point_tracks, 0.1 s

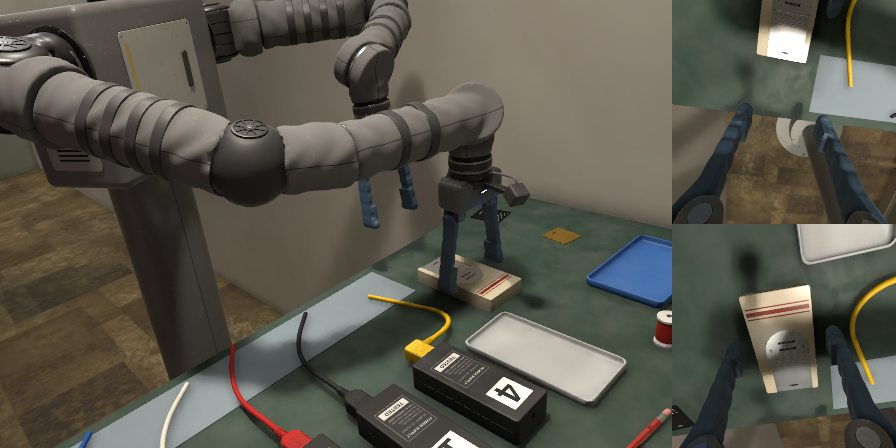R 219 71 884, 12 90 42, -76 35 -54, 104. L 96 -25 967, 20 92 32, -76 36 -54, 80. Camera 495, -13 -90 -41
0: (469.5, 198.8, 0.833)
1: (493.6, 252.1, 0.918)
2: (445.2, 282.6, 0.851)
10: (377.4, 143.2, 0.928)
11: (368.9, 219.1, 0.940)
12: (408.8, 199.7, 0.994)

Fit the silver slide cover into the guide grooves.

0: (464.1, 172.4, 0.818)
1: (489.0, 229.2, 0.903)
2: (439.3, 258.2, 0.836)
10: (377.7, 143.4, 0.927)
11: (369.0, 219.3, 0.939)
12: (409.1, 199.8, 0.994)
